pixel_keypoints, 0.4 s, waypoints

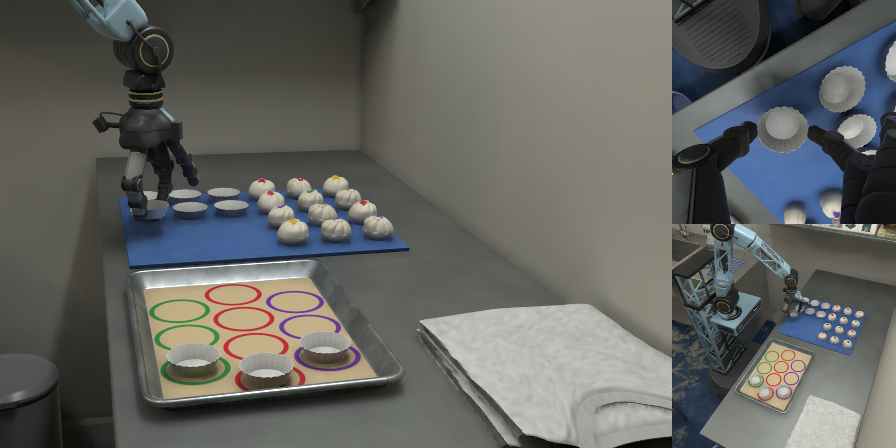R -338 -43 1602, -2 94 33, 26 -31 91, 63, tips 0 -46 176, 30 120 161, 0 41 178, -30 120 161. Base. Camera 523, 3 -95 -30

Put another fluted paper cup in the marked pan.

R313353497306457499325440496t500501500i500499500m500499500r500500500 B500500500
